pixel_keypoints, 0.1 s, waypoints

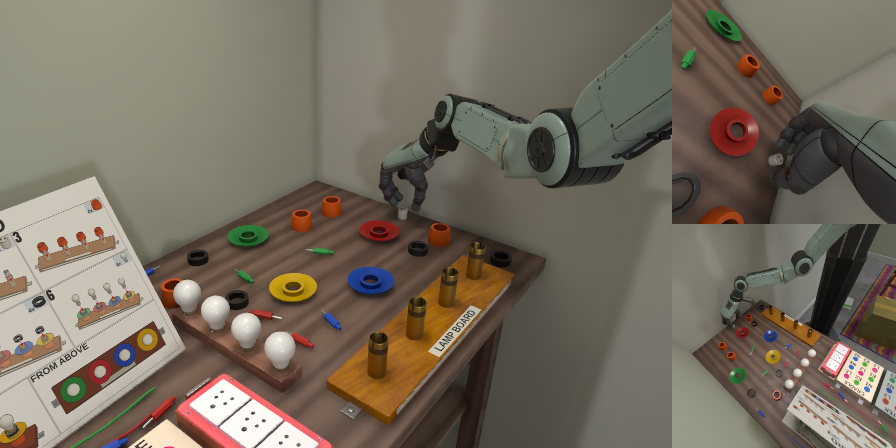R 156 -53 1219, 15 77 62, -76 -31 57, 33, tips 20 30 149, 31 82 150, 8 82 150, -13 48 80. Base. Camera 1447, 1 -88 -48

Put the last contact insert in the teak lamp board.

R563395510578467509557455512t500500500i500500500m500500500r500499500 B500500500
